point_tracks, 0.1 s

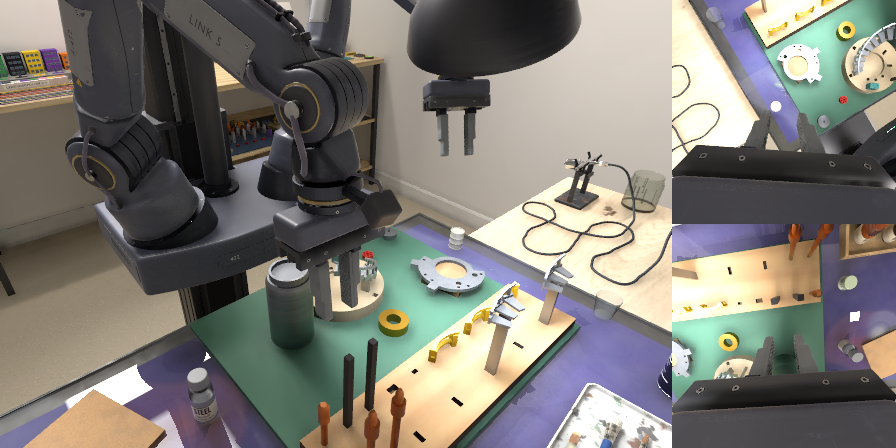R 1 88 494, 6 90 43, -79 31 -53, 26. L 222 -138 803, 4 99 9, -100 5 -8, 35. Base. Camera 488, 0 -86 -51
0: (328.6, 203.0, 0.442)
1: (351.2, 292.3, 0.506)
2: (319.5, 308.5, 0.482)
10: (454.6, 81.5, 0.792)
11: (441.1, 148.8, 0.801)
12: (470.1, 147.7, 0.805)
base: (0.000, 0.000, 0.000)

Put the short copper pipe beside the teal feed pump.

0: (323.3, 221.8, 0.408)
1: (340.8, 307.4, 0.483)
2: (320.7, 333.9, 0.448)
10: (454.6, 81.5, 0.791)
11: (441.0, 148.8, 0.801)
12: (470.1, 147.7, 0.805)
